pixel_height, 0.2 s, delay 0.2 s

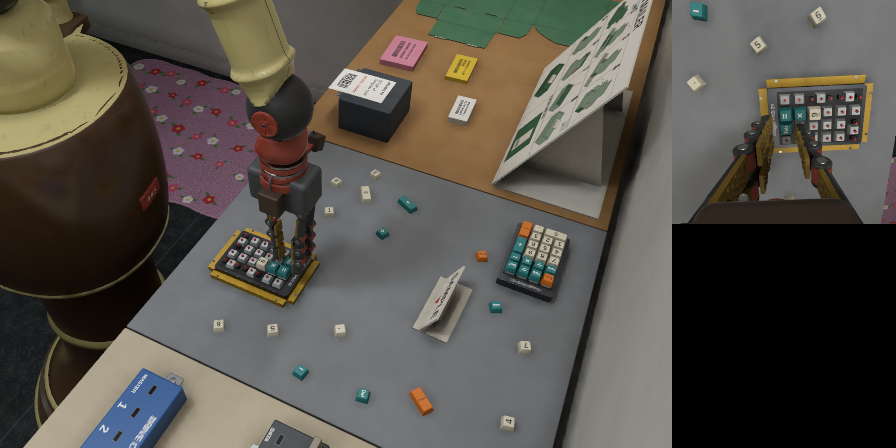R -70 723 600, -1 100 0, -90 -1 45, 27. Base. Camera 779, 0 74 67, 100 0 0

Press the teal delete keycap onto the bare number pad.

R313278085500494499500 B500500500
